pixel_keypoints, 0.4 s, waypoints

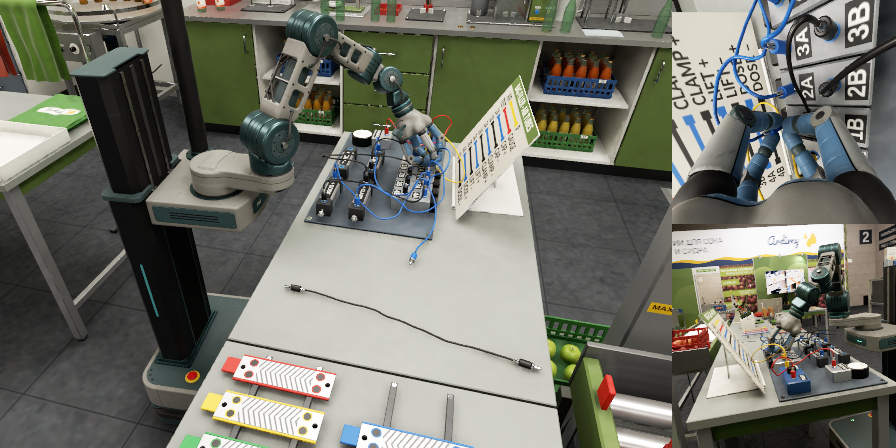R 277 -184 1368, 52 81 27, -20 -19 96, 6, tips 0 -16 156, 10 0 153, 0 10 152, -21 0 157. Base. Camera 1584, -1 -81 -59

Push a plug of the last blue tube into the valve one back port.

R570347508589402507587401501t500511494i491500495m500492495r520500490
